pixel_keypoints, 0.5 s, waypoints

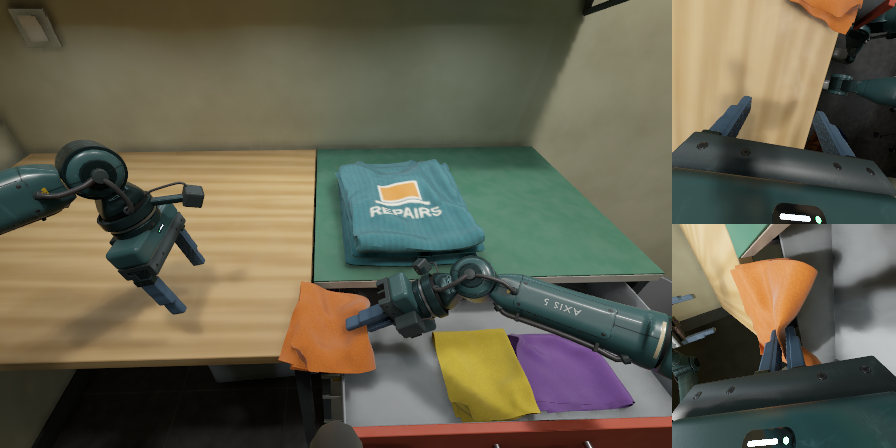R 34 173 562, -83 44 35, 56 63 53, 8. L -235 89 518, 25 74 62, 2 64 -77, 87. Base. Head 0 40. Camera 1296, 0 -77 -64

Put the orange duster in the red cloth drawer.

R622657555559691571570700569 L303499500 B500500500 E500500
